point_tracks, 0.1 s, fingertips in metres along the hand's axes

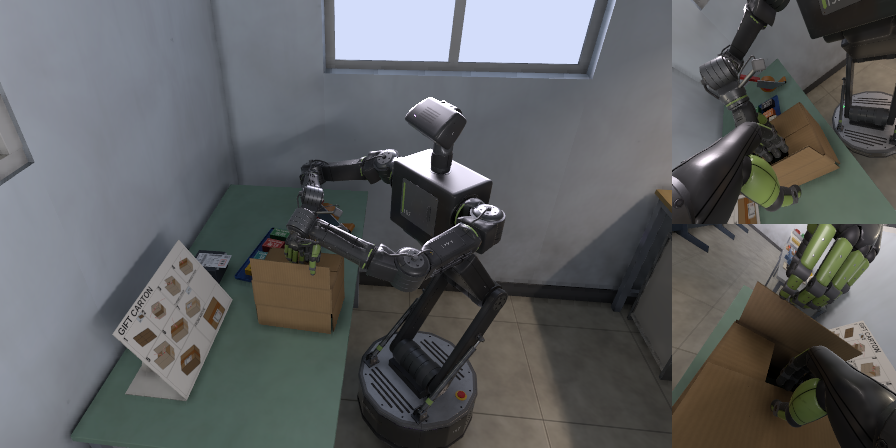R -104 128 1530, 1 83 56, -41 51 -76, 20, tips 14 27 125, 21 63 125, 4 62 126, -12 63 122, -28 65 109. L -64 120 1364, 0 88 48, -8 48 -88, 50, tips 15 -14 125, 21 -79 125, 4 -79 125, -13 -80 122, -27 -82 110. Base. Camera 1177, -1 -82 -57
0: (301.8, 232.0, 1.463)
1: (306.5, 258.0, 1.545)
2: (301.0, 264.9, 1.515)
3 thumb: (0.014, 0.027, 0.125)
4 index: (0.021, 0.063, 0.125)
5 middle: (0.004, 0.062, 0.126)
6 ring: (-0.012, 0.063, 0.122)
7 little: (-0.028, 0.065, 0.109)
10: (312.6, 228.3, 1.306)
11: (312.0, 270.1, 1.333)
12: (314.8, 257.1, 1.394)
13 thumb: (0.015, -0.014, 0.125)
14 index: (0.021, -0.079, 0.125)
15 middle: (0.004, -0.079, 0.125)
16 ring: (-0.013, -0.080, 0.122)
17 little: (-0.027, -0.082, 0.110)
base: (0.000, 0.000, 0.000)

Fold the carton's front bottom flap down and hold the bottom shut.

0: (302.2, 235.1, 1.474)
1: (307.3, 260.2, 1.559)
2: (300.9, 268.3, 1.524)
3 thumb: (0.015, 0.021, 0.126)
4 index: (0.021, 0.062, 0.126)
5 middle: (0.004, 0.062, 0.125)
6 ring: (-0.012, 0.062, 0.121)
10: (314.5, 227.3, 1.340)
11: (314.7, 269.0, 1.357)
12: (315.9, 257.6, 1.421)
15 middle: (0.004, -0.078, 0.125)
